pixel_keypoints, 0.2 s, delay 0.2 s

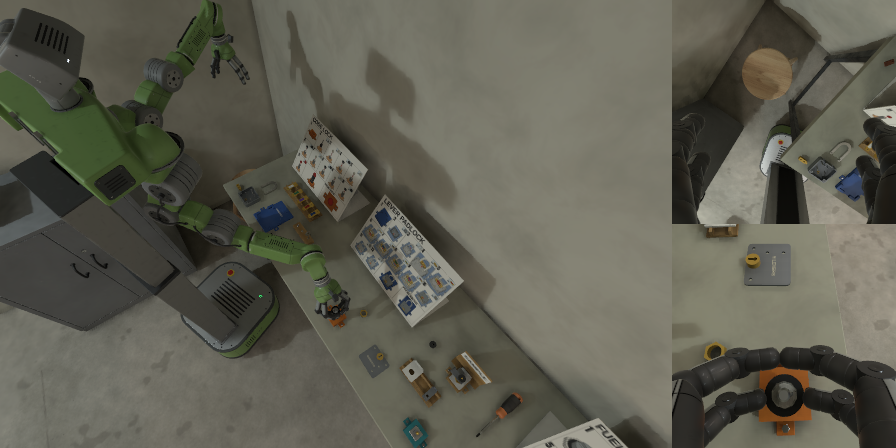R 8 327 1134, 35 85 39, -83 48 -30, 0, tips 18 -10 130, 18 5 130, -18 22 130, -18 -22 130. L -469 -657 1387, 0 53 85, 95 26 -17, 126, tips 18 74 147, 18 -74 147, -18 -74 147, -18 74 147. Base. Camera 1213, -1 -54 -84

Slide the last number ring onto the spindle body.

R489595500508625506494640495t500481501i500524500m500506500r500494500 L386238500 B500500500
